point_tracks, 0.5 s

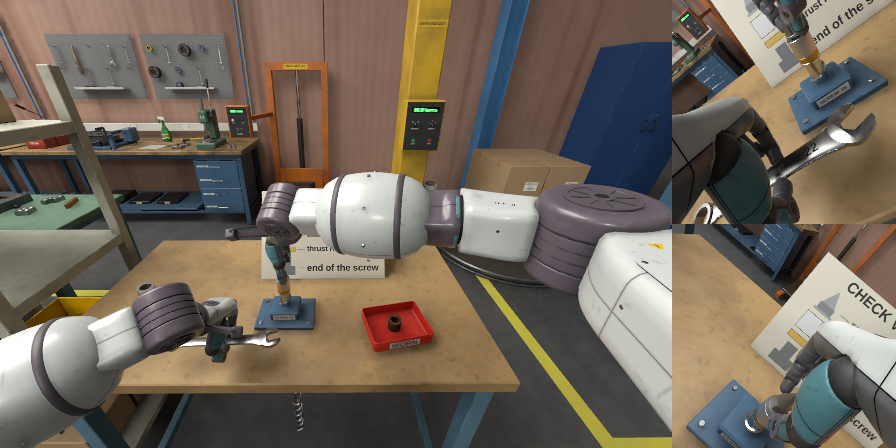R -141 123 695, 1 89 46, -21 -45 87, 15, tips 22 33 153, 23 84 155, 9 53 91. L -256 282 622, -5 87 48, 6 49 -87, 6, tips 25 -39 132, 26 -77 135, 9 -55 79. Base. Camera 591, 0 -88 -47
0: (275.6, 230.1, 0.639)
1: (281.2, 274.4, 0.680)
2: (280.7, 266.3, 0.710)
3: (0.022, 0.033, 0.153)
4: (0.023, 0.084, 0.155)
5: (0.009, 0.053, 0.091)
10: (217.4, 306.5, 0.564)
11: (224.0, 348.6, 0.610)
12: (227.3, 338.7, 0.633)
13: (0.025, -0.039, 0.132)
14: (0.026, -0.077, 0.135)
15: (0.009, -0.055, 0.079)
base: (0.000, 0.000, 0.000)

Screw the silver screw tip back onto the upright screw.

0: (276.0, 229.1, 0.639)
1: (285.4, 271.8, 0.685)
2: (275.7, 266.9, 0.703)
5: (0.009, 0.054, 0.092)
10: (217.3, 306.3, 0.563)
11: (224.2, 347.2, 0.613)
12: (226.8, 339.7, 0.630)
13: (0.026, -0.049, 0.128)
14: (0.028, -0.067, 0.130)
